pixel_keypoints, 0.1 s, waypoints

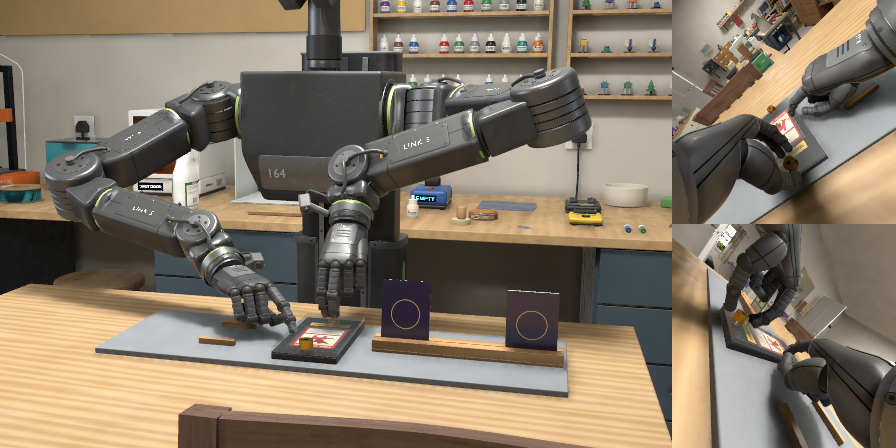R -94 157 1138, 26 94 -21, 51 -32 -80, 0, tips 28 65 79, 24 92 102, 4 34 54, -8 32 50, -19 31 46. L -4 116 1169, -2 98 18, 20 -18 96, 24, tips 13 -21 104, 20 -58 105, 5 -58 105, -8 -34 56, -18 -33 50. Base. Camera 354, 0 -99 -17

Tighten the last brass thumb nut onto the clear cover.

R410550500427676501433672501t500501500i498482504m500500500r500500501l500500500 L497499499498619492495628504t499493500i501508500m500509500r500500499l500500500 B500500500
